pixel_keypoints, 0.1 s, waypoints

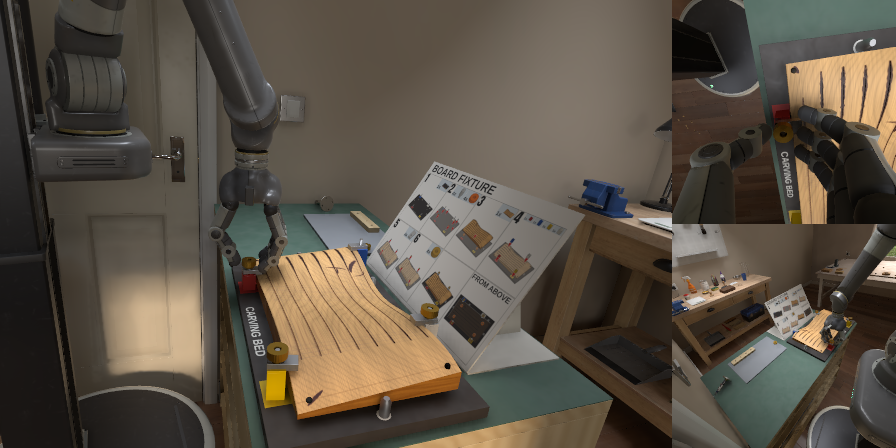R -168 62 781, -9 95 31, 98 3 17, 33, tips 0 -29 176, 30 26 178, 0 28 178, -30 27 178. Base. Camera 407, 9 -94 -32

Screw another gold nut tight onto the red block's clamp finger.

R415457500401551478425541522t500500500i500500500m500500500r500499500 B500500500
